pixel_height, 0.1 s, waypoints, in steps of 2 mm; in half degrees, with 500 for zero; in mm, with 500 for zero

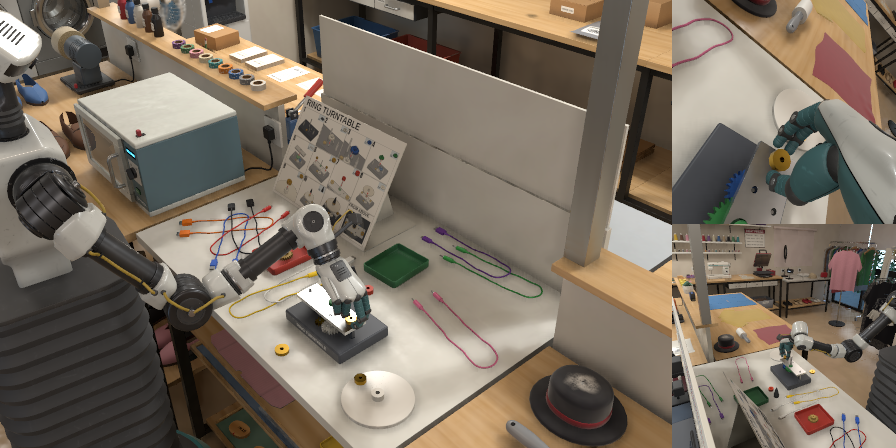R -12 1006 1168, 0 100 0, 61 1 -79, 26, tips 15 26 124, 24 67 125, 5 67 125, -10 41 56, -22 42 51. Camera 1955, -2 55 83, 100 5 0

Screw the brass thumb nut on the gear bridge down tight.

R350315475500394499502t500500500i500501500m501501500r500499506l501498506
